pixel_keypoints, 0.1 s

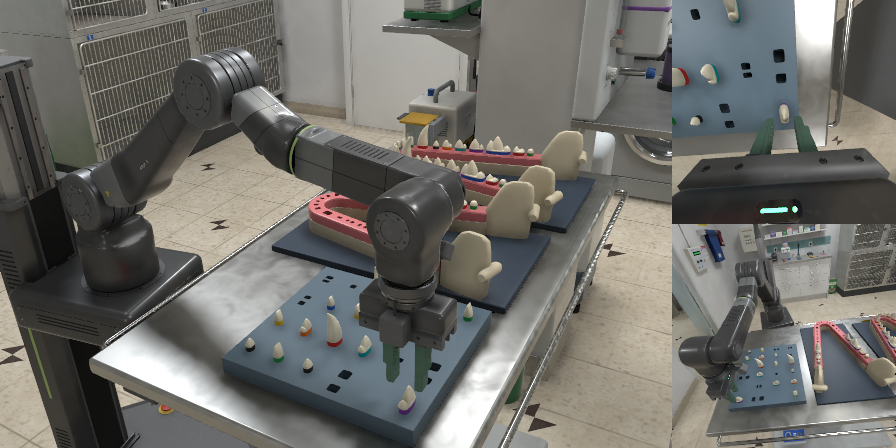R 91 194 832, 4 89 45, 86 20 -48, 29. Base. Camera 1494, -5 -89 -45

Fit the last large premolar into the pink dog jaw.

R571617506
